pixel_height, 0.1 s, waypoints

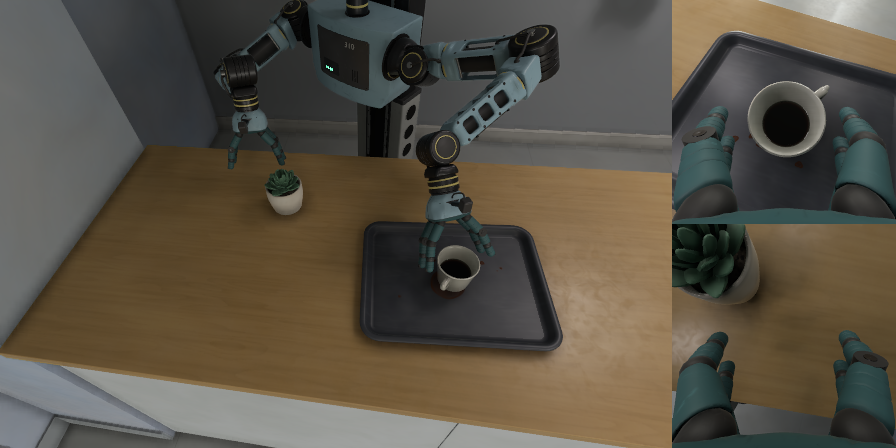R -244 643 766, 1 95 -30, -100 -1 -5, 112, tips 18 -66 131, 19 66 131, -19 66 131, -19 -66 131. L 210 650 445, 17 74 -65, -97 0 -25, 112, tips 19 66 131, 19 -67 131, -19 -66 131, -19 66 131. Camera 716, -4 77 64, 100 5 0

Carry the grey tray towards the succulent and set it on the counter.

R256159072499500500499t500500500i500501500m500501500r500500500 L454238105500509500500t500501500i500501500m500500500r500500500
